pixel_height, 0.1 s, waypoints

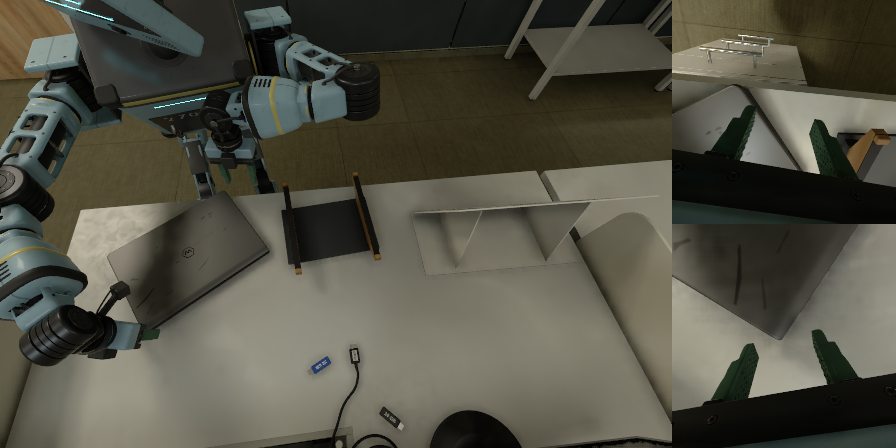R -425 729 116, 2 98 17, 99 0 -11, 60. L -247 691 515, 0 99 -14, 100 0 -1, 60. Base. Camera 774, 2 88 48, 100 -2 0

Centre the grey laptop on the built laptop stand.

R138331045500500499500 L229181071501497501500 B500500500
